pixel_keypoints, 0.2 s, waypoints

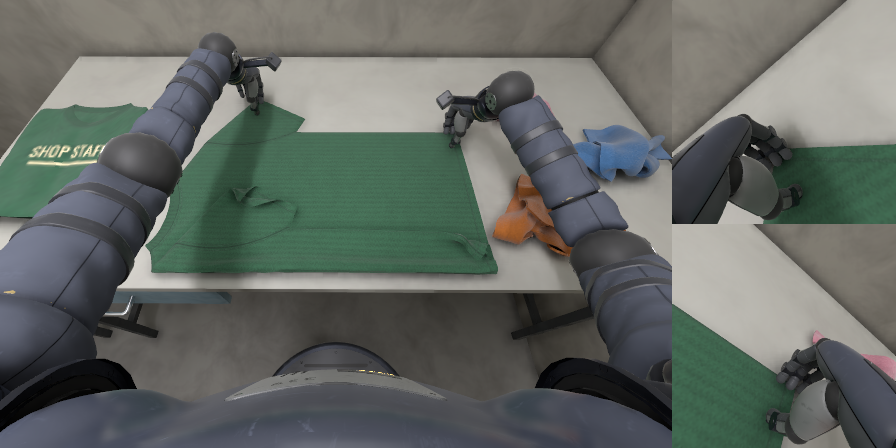R 289 -220 728, 0 50 87, 0 -87 50, 31, tips 15 24 124, 21 70 125, 4 70 125, -13 70 121, -28 72 110. L -213 -324 788, 0 50 86, -1 86 -50, 31, tips 15 -24 124, 21 -70 125, 4 -70 125, -13 -70 122, -28 -72 109. Base. Head 0 60. Camera 1336, 0 -50 -87

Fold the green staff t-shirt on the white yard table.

R631308507615381506611359506t500501500i501500500m500500500r500501500l500500500 L409258504420333501422312506t500500500i500500500m500500500r500501500
